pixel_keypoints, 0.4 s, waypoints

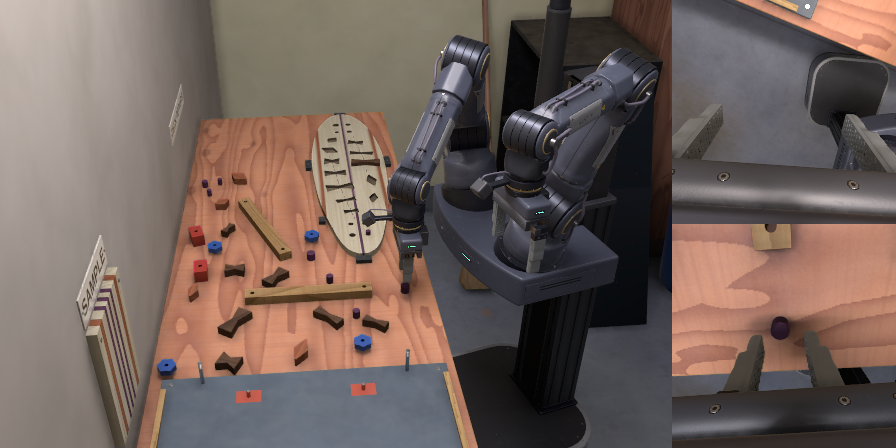R 158 107 1709, 1 84 55, -10 -54 83, 37. L 320 42 1340, 2 84 55, -33 -51 80, 110. Base. Camera 1080, -2 -84 -54

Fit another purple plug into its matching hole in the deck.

R569523509570599509566575509 L684447500 B500500500
